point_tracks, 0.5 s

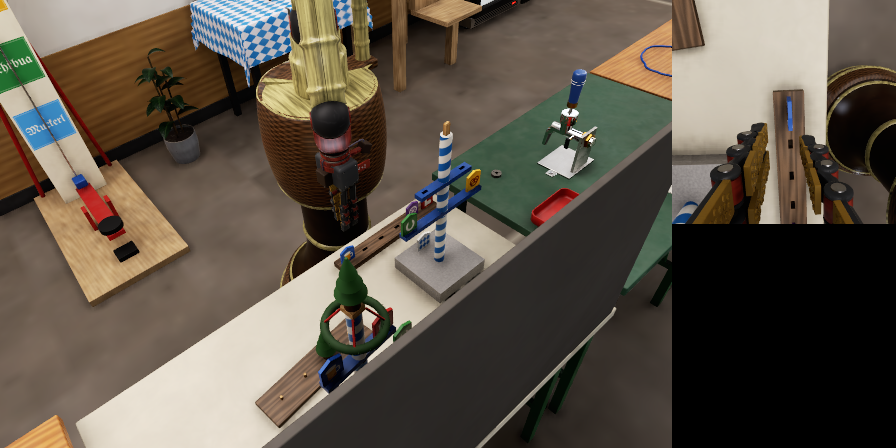R 18 -18 1202, 11 71 70, -63 -50 60, 28. Base. Camera 1012, -10 -71 -69
0: (337.4, 176.9, 1.117)
1: (349.0, 220.2, 1.187)
2: (336.3, 210.6, 1.216)
base: (0.000, 0.000, 0.000)

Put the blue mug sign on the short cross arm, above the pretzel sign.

0: (337.6, 188.0, 1.151)
1: (348.7, 229.6, 1.220)
2: (336.4, 220.0, 1.249)
